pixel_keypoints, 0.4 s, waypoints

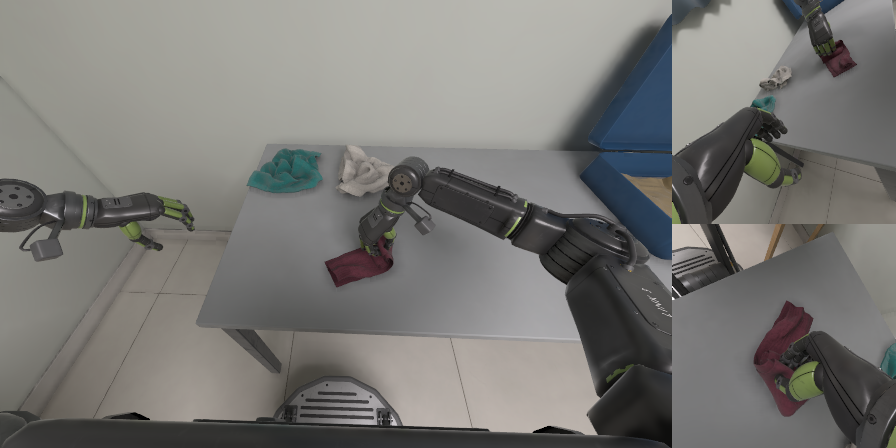R 123 63 637, 36 52 77, -90 42 13, 7, tips 15 38 122, 21 60 124, 4 61 124, -13 58 122, -28 59 109. L -361 25 542, 16 54 83, -77 59 -24, 60, tips 15 -10 125, 21 -84 126, 4 -84 125, -12 -85 121, -28 -87 109. Base. Head 1 50. Camera 1332, 0 -64 -77

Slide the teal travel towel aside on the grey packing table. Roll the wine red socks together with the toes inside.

R525505499548532493541537495t501505498i500497499m500499500r500499500l500500500 L291466500319533498354499501t500501500i500500500m500500500r500500500l500500500 B500500500
